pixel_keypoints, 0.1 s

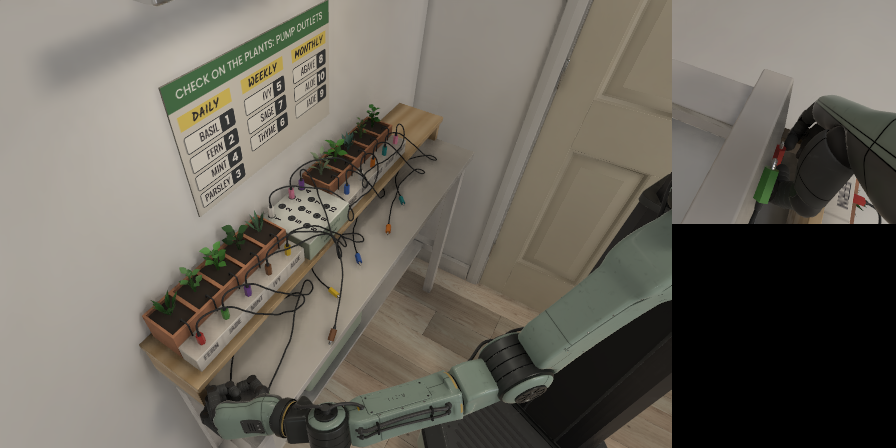R -220 333 885, -45 -32 83, -87 35 -34, 12, tips 23 34 129, 24 79 130, 8 52 90, -14 48 80. Base. Camera 884, 0 -70 -72

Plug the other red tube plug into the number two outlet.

R404811505398739502386747506t500504500i500496500m500500500r500500500 B500500500
